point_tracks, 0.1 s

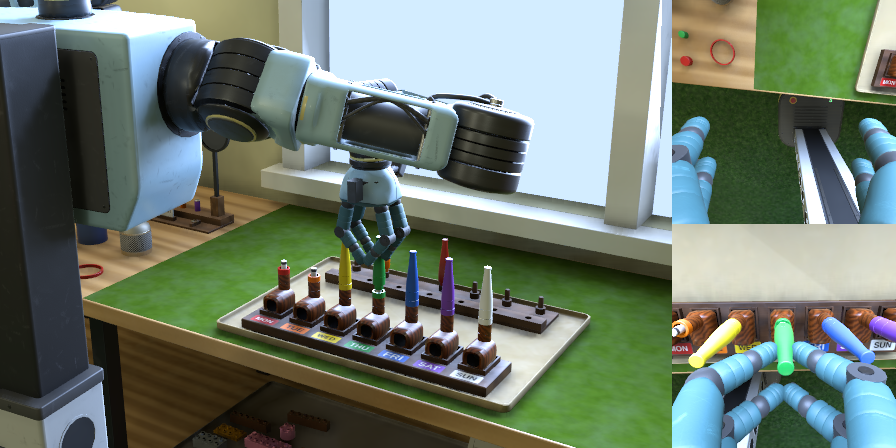R 52 43 1397, 2 95 31, 84 15 -52, 7, tips 19 -11 130, 19 13 131, -19 6 128, -19 -6 128. L -358 -154 1514, 0 94 33, 89 15 -43, 112, tips 19 66 131, 19 -66 131, -19 -66 131, -19 66 131. Base. Camera 1439, -1 -94 -33
0: (369.7, 173.3, 1.360)
1: (362.8, 251.2, 1.404)
2: (378.9, 254.3, 1.390)
3: (0.019, -0.011, 0.130)
4: (0.019, 0.013, 0.131)
5: (-0.019, 0.006, 0.128)
6: (-0.019, -0.006, 0.128)
10: (102.3, 49.4, 1.474)
11: (142.2, 130.0, 1.485)
12: (76.6, 121.4, 1.542)
13: (0.019, 0.066, 0.131)
14: (0.019, -0.066, 0.131)
15: (-0.019, -0.066, 0.131)
16: (-0.019, 0.066, 0.131)
base: (0.000, 0.000, 0.000)

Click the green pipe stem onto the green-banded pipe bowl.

0: (369.5, 177.3, 1.362)
1: (364.8, 255.3, 1.405)
2: (376.6, 257.6, 1.394)
3: (0.019, -0.003, 0.127)
4: (0.019, -0.001, 0.125)
5: (-0.019, -0.001, 0.125)
6: (-0.019, 0.000, 0.125)
10: (102.3, 49.4, 1.474)
11: (142.2, 129.9, 1.485)
12: (76.6, 121.5, 1.542)
